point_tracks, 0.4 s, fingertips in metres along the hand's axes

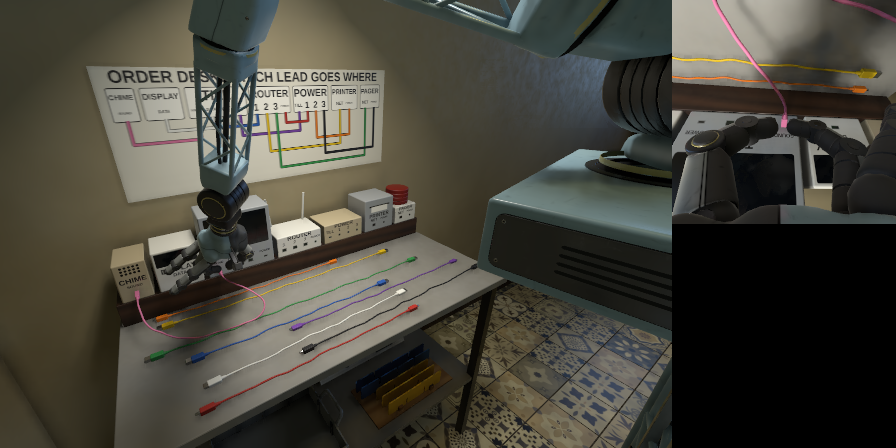R -313 124 848, -27 66 70, -83 21 -52, 10, tips 0 -19 158, 30 126 156, 0 14 161, -30 126 155. Base. Camera 1366, -2 -92 -40
0: (222.3, 241.1, 0.764)
1: (227.2, 266.3, 0.856)
2: (216.2, 269.4, 0.841)
3 thumb: (0.000, -0.019, 0.158)
4 index: (0.030, 0.126, 0.156)
5 middle: (0.000, 0.014, 0.161)
6 ring: (-0.030, 0.126, 0.155)
base: (0.000, 0.000, 0.000)

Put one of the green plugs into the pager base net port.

0: (254.3, 234.1, 0.760)
1: (260.4, 259.5, 0.856)
2: (246.1, 262.5, 0.840)
3 thumb: (0.000, -0.023, 0.158)
4 index: (0.030, 0.125, 0.157)
5 middle: (0.000, 0.021, 0.160)
6 ring: (-0.030, 0.125, 0.157)
